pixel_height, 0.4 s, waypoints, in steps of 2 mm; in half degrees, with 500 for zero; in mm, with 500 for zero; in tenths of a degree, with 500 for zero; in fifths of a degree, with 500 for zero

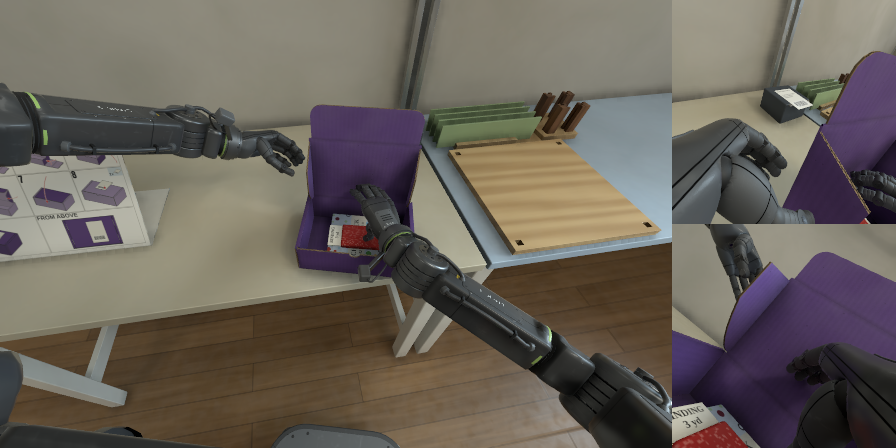R 52 473 414, -27 74 61, -22 -67 71, 81, tips 10 -11 101, 17 93 102, 3 94 103, -11 97 99, -24 91 83. L -84 382 473, 77 57 -30, -30 -9 -95, 43, tips 13 -13 105, 13 -69 105, 3 -67 105, -10 -67 102, -24 -66 92. Base. Head 5 50. Camera 1378, 0 77 64, 100 0 0

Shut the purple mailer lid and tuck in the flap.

R358212453512500504500t504480491i500508495m500508495r501504497l500507494 L283114530557461496507t500504500i504498501m500496500r500498500l500495500 B500499500
